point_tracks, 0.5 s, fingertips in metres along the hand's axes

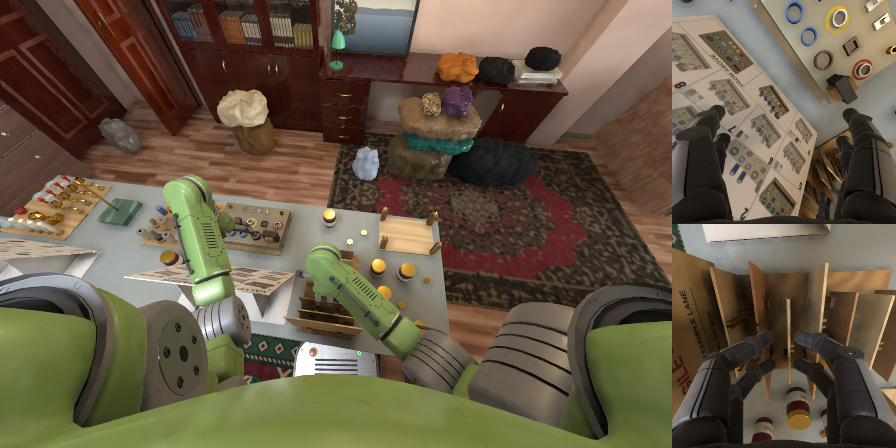R -30 223 763, 0 52 85, 15 -84 51, 22, tips 18 -19 147, 18 19 147, -18 19 147, -18 -18 147. L -345 62 738, 0 52 85, 75 -56 35, 126, tips 18 74 147, 18 -74 147, -18 -74 147, -18 74 147. Base. Camera 881, 0 -52 -85
0: (324.9, 277.5, 0.660)
1: (325.1, 294.8, 0.752)
2: (327.2, 282.5, 0.773)
3 thumb: (0.018, -0.019, 0.147)
4 index: (0.018, 0.019, 0.147)
5 middle: (-0.018, 0.019, 0.147)
6 ring: (-0.018, -0.018, 0.147)
10: (213.6, 222.9, 0.636)
11: (249.9, 229.2, 0.763)
12: (209.3, 255.5, 0.713)
13 thumb: (0.018, 0.074, 0.147)
14 index: (0.018, -0.074, 0.147)
15 middle: (-0.018, -0.074, 0.147)
16 ring: (-0.018, 0.074, 0.147)
base: (0.000, 0.000, 0.000)

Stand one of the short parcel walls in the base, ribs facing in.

0: (327.9, 275.4, 0.668)
1: (327.9, 293.1, 0.759)
2: (329.8, 280.9, 0.781)
6 ring: (-0.018, -0.019, 0.147)
10: (213.6, 222.8, 0.636)
11: (249.9, 229.2, 0.763)
12: (209.4, 255.5, 0.713)
